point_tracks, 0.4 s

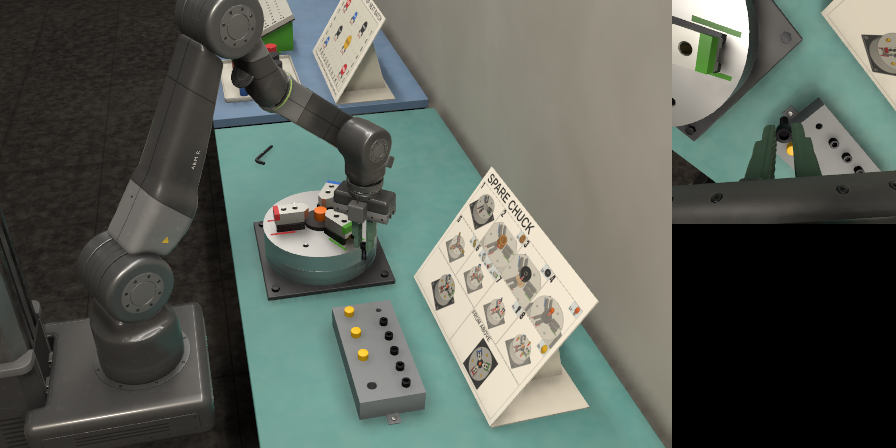R 56 36 1466, 1 81 58, 90 24 -35, 15. Base. Camera 1051, 0 -81 -59
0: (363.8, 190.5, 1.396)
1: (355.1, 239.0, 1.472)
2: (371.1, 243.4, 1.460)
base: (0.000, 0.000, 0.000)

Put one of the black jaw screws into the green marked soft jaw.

0: (343.0, 142.5, 1.442)
1: (338.5, 192.6, 1.516)
2: (347.4, 194.9, 1.509)
